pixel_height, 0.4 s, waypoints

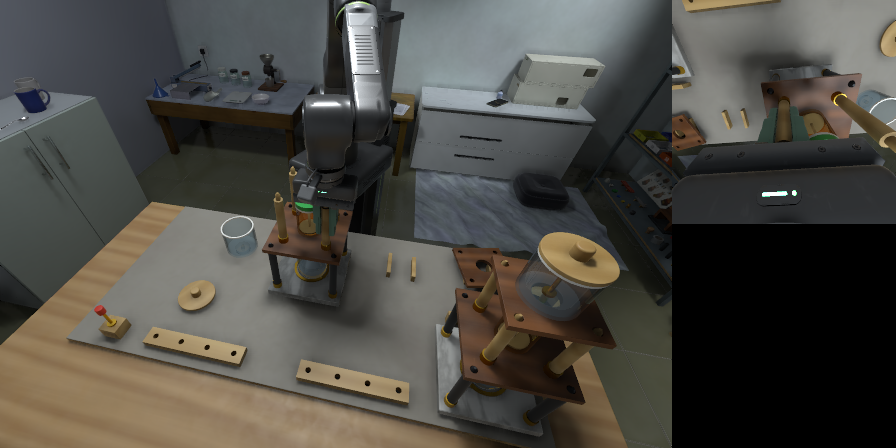R -13 426 455, 0 100 -1, -98 0 21, 16. Base. Camera 655, 1 67 74, 100 -2 0

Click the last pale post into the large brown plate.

R325227228500500500539 B500500500
